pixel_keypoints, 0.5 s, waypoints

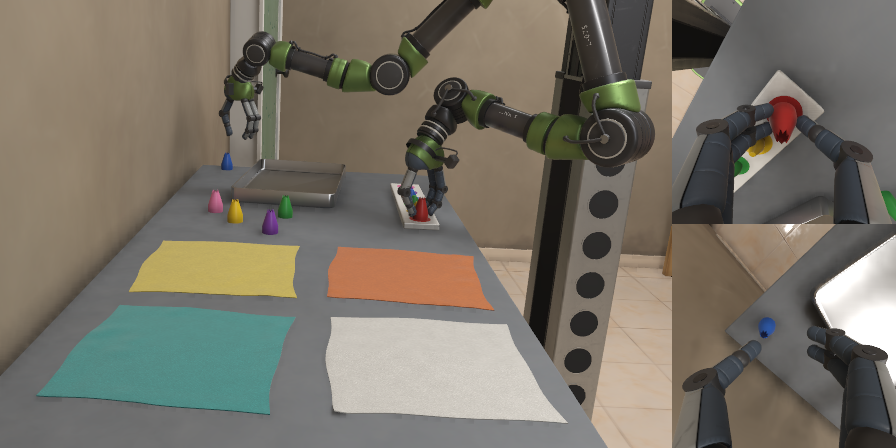R -266 -252 1845, -5 96 27, 82 19 -53, 50, tips 0 -34 145, 12 33 146, -12 33 146. L 179 -34 1429, -5 96 28, -82 12 -56, 24, tips 0 22 145, 12 -20 146, -12 -19 146. Base. Camera 397, 5 -96 -28

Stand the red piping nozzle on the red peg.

R403295500t500500500i500499500m500499500 L588393500572478497592473503t500508500i500491500m500491500
